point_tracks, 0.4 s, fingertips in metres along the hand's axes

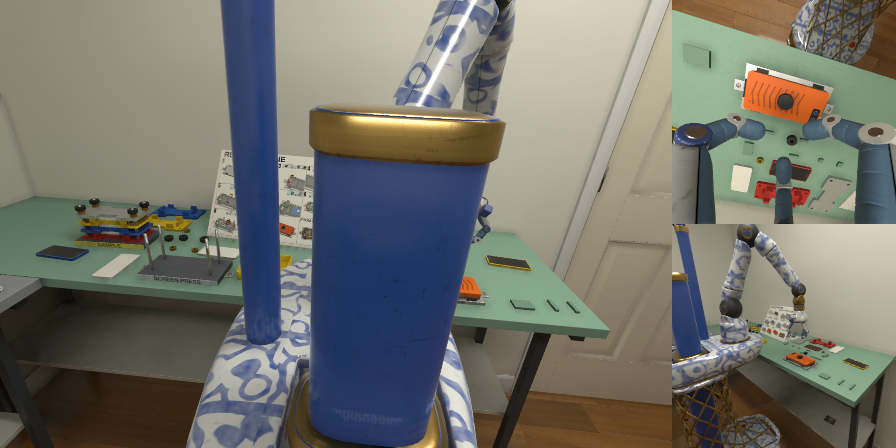R 297 42 827, -4 92 40, -94 -17 29, 44, tips 0 -30 133, 26 15 132, -26 14 132. Base. Camera 504, 5 -92 -40
0: (463.1, 194.0, 0.779)
1: (467.3, 241.9, 0.818)
2: (440.7, 237.3, 0.836)
3 thumb: (0.000, -0.030, 0.133)
4 index: (0.026, 0.015, 0.132)
5 middle: (-0.026, 0.014, 0.132)
base: (0.000, 0.000, 0.000)

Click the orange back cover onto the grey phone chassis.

0: (465.7, 184.4, 0.771)
1: (469.4, 233.4, 0.809)
2: (442.7, 228.9, 0.827)
5 middle: (-0.026, 0.015, 0.132)
